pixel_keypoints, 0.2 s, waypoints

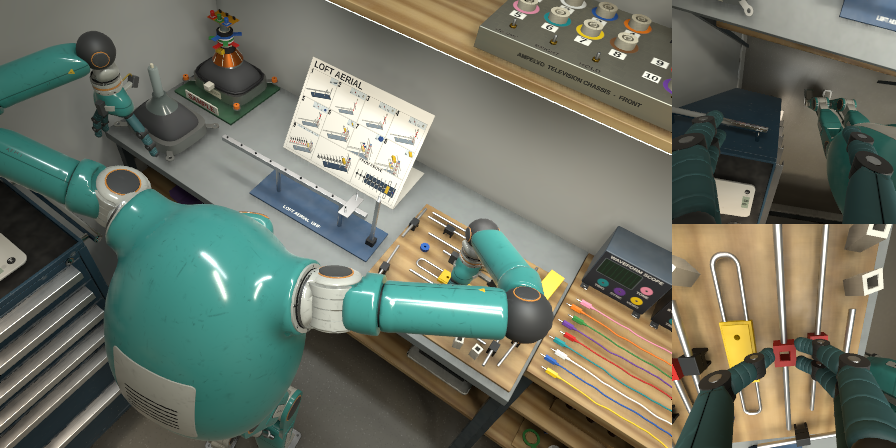R 301 177 1322, -10 66 75, -59 57 -57, 19, tips 0 -17 145, 12 19 146, -12 19 146. L -483 -195 1203, -6 62 78, 90 38 -23, 126, tips 0 75 145, 12 -74 147, -12 -74 147. Base. Camera 1186, 6 -62 -78

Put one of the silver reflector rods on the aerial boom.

R631556492620594489615604496t500511496i500490497m500490497 L277311500 B500500500
